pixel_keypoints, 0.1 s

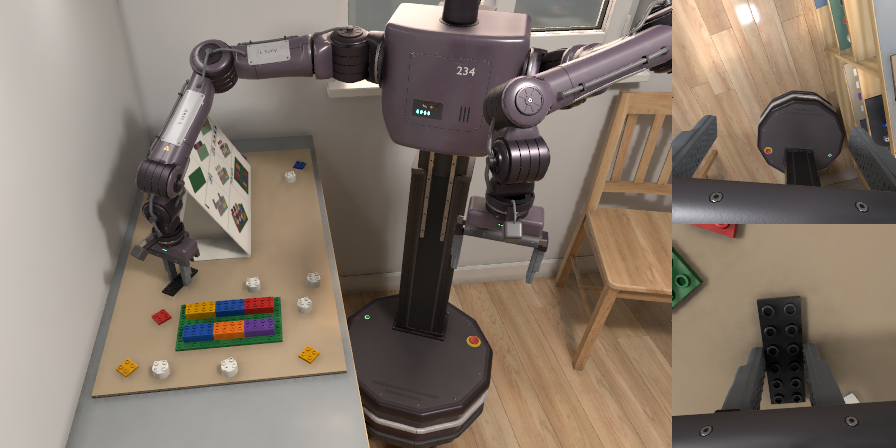R -370 127 1300, 0 78 62, -90 -27 33, 31. L 258 71 905, 0 78 62, -96 -18 23, 110. Base. Camera 1730, 0 -78 -62

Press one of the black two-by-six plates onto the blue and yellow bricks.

R335519498347578502341574494 L668476500615551500695574500 B500500500
